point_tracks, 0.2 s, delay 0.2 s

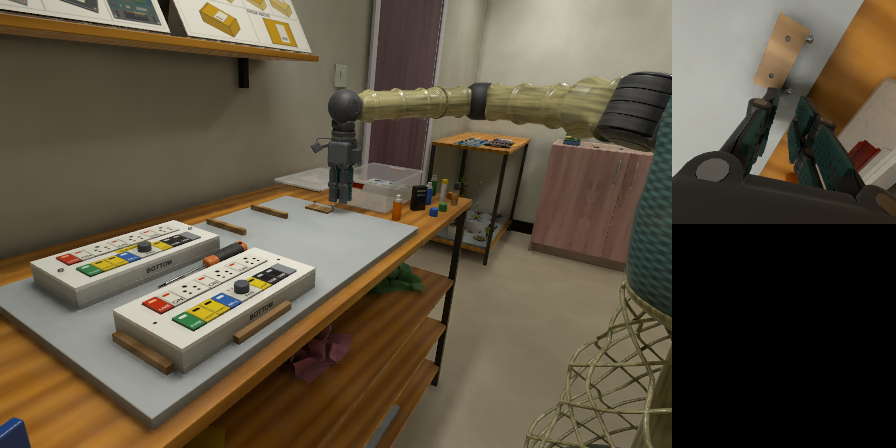R 12 -80 1095, -5 94 34, 38 -30 87, 22. Base. Camera 1138, 5 -94 -34
0: (341.7, 149.8, 1.053)
1: (336.6, 195.6, 1.076)
2: (342.3, 192.0, 1.113)
base: (0.000, 0.000, 0.000)

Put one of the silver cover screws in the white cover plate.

0: (341.3, 151.7, 1.056)
1: (336.2, 197.4, 1.079)
2: (341.9, 193.7, 1.115)
